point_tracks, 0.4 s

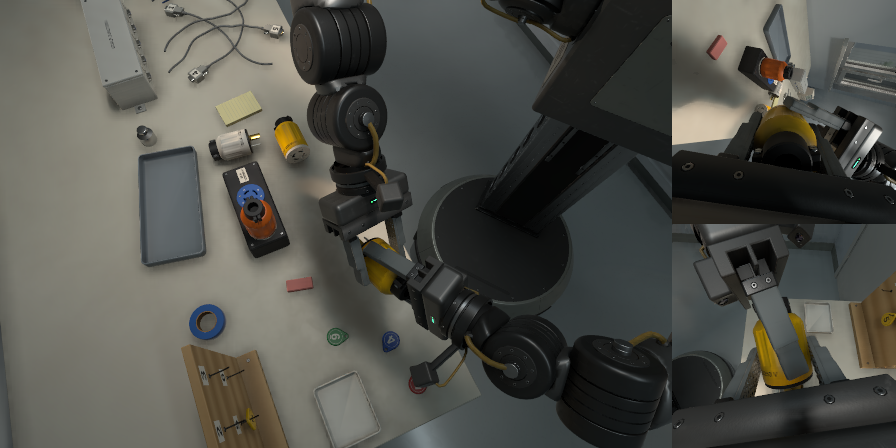R 62 56 555, 24 87 44, -82 42 -39, 55. L 59 55 555, -71 -42 57, -25 -60 -76, 54. Camera 754, -1 -38 -93
0: (361.1, 184.8, 0.502)
1: (399.7, 251.3, 0.569)
2: (358.0, 276.2, 0.540)
10: (453.1, 309.8, 0.486)
11: (372.5, 248.1, 0.527)
12: (381.7, 276.3, 0.582)

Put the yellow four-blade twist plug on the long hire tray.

0: (361.1, 184.8, 0.502)
1: (396.9, 252.8, 0.567)
2: (360.9, 274.4, 0.542)
10: (452.7, 309.6, 0.486)
11: (369.8, 241.2, 0.515)
12: (383.1, 281.7, 0.595)
